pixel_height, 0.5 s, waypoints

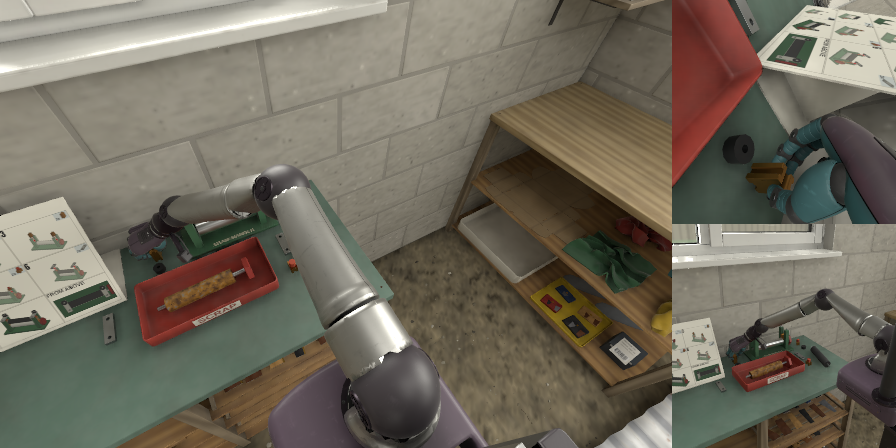R -522 766 522, -26 88 39, -87 -3 -50, 15, tips 15 33 124, 24 63 125, 6 62 125, -10 40 62, -21 39 56. Base. Camera 804, 0 78 63, 100 0 0

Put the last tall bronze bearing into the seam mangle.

R148239088500501500486t501516494i499491497m500491496r500500496l500501496 B500500500
